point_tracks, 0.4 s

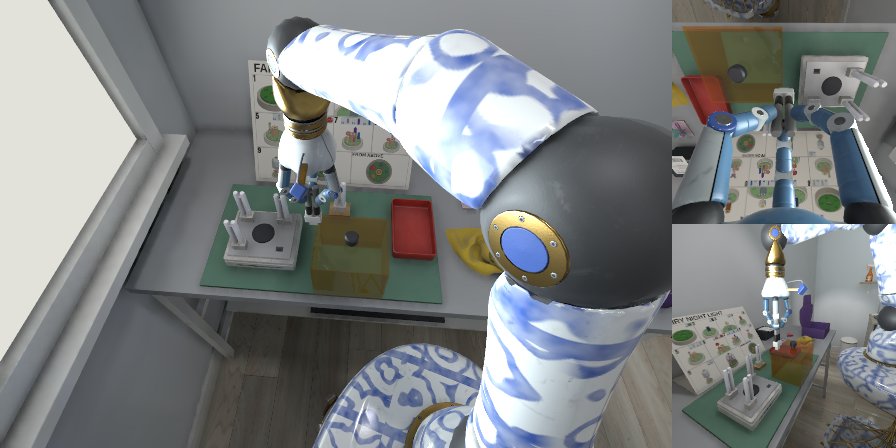R -43 -54 588, -1 55 83, -82 -47 31, 13, tips 0 -18 145, 15 9 146, -7 4 146. Camera 699, 0 -56 -83
0: (306.3, 140.9, 0.488)
1: (318.0, 196.5, 0.583)
2: (303.2, 188.3, 0.593)
3: (0.000, -0.018, 0.145)
4: (0.015, 0.009, 0.146)
5: (-0.007, 0.004, 0.146)

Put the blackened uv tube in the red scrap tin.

0: (373.1, 138.3, 0.490)
1: (371.4, 192.7, 0.587)
2: (361.8, 187.8, 0.593)
3: (0.000, -0.004, 0.138)
4: (-0.004, -0.001, 0.134)
5: (0.012, -0.006, 0.133)
